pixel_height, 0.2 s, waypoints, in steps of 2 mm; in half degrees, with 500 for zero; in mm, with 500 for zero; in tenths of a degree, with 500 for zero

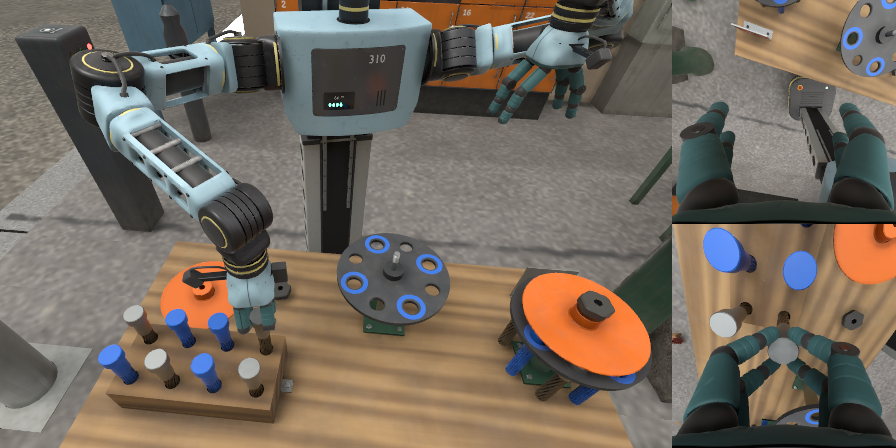R -116 515 313, 0 100 -1, -14 1 99, 7, tips 19 -12 129, 19 12 129, -19 10 129, -19 -11 129. L 360 279 596, 0 100 0, -98 0 -19, 112, tips 19 66 131, 19 -66 131, -19 -66 131, -19 66 131. Base. Camera 1441, 1 69 72, 100 -2 0

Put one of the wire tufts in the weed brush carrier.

R258288496500500500493t499510496i500482492m500484493r500518492 L532108581 B500500500
